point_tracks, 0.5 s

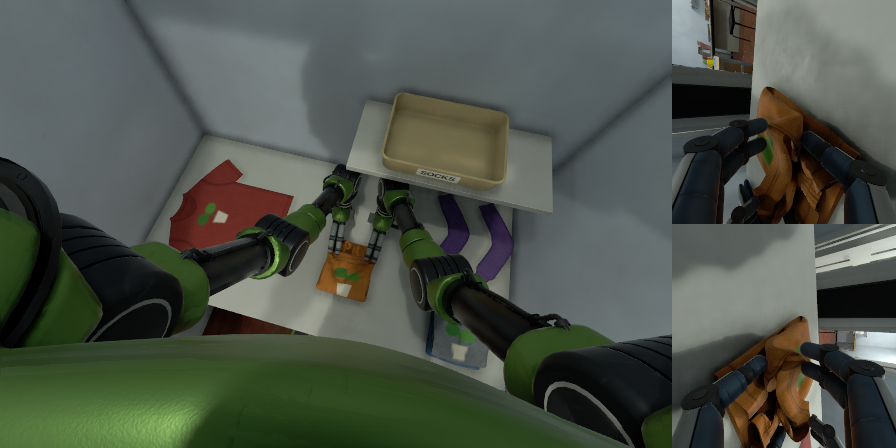R 115 102 952, -28 94 18, -19 13 -97, 34, tips 0 -26 145, 12 25 146, -12 25 146. L -3 76 963, -17 97 16, 7 -15 99, 34, tips 0 26 145, 12 -25 147, -12 -25 147. Base. Camera 967, 0 -39 -92
0: (382.1, 219.5, 0.930)
1: (371.3, 253.0, 0.978)
2: (370.0, 256.9, 0.925)
3: (0.000, -0.026, 0.145)
4: (0.012, 0.025, 0.146)
5: (-0.012, 0.025, 0.146)
10: (340.5, 210.4, 0.944)
11: (334.5, 244.7, 0.990)
12: (333.3, 248.5, 0.936)
13: (0.000, 0.026, 0.145)
14: (0.012, -0.025, 0.147)
15: (-0.012, -0.025, 0.147)
base: (0.000, 0.000, 0.000)

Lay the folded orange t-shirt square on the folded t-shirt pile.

0: (382.1, 219.2, 0.930)
1: (371.2, 253.1, 0.972)
2: (370.2, 256.2, 0.930)
3: (0.000, -0.020, 0.145)
4: (0.012, 0.021, 0.145)
5: (-0.012, 0.021, 0.145)
10: (340.5, 209.9, 0.944)
11: (334.5, 244.2, 0.989)
12: (333.3, 248.0, 0.937)
